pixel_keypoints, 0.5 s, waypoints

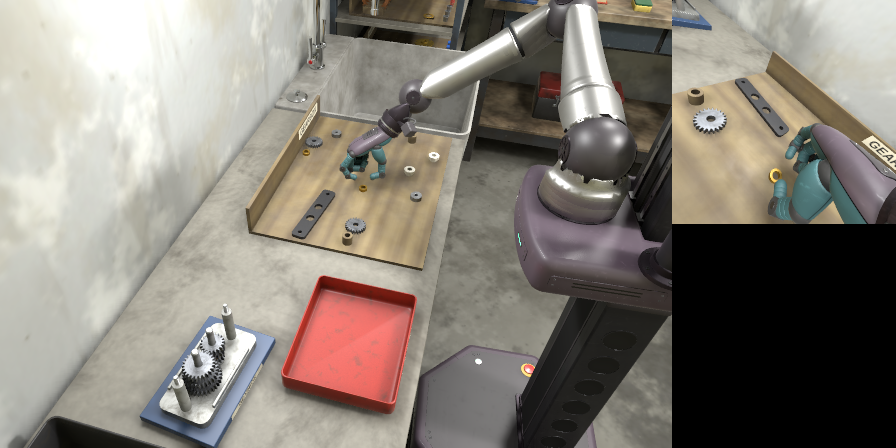R 67 -106 1293, -1 84 54, -100 2 -4, 17, tips 17 24 107, 17 70 108, 6 44 74, -10 41 66, -21 39 60. Base. Camera 1697, 1 -73 -68

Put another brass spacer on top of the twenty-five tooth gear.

R527384517535450516517450516t500500500i500500500m500500500r500500500l500500500 B500500500
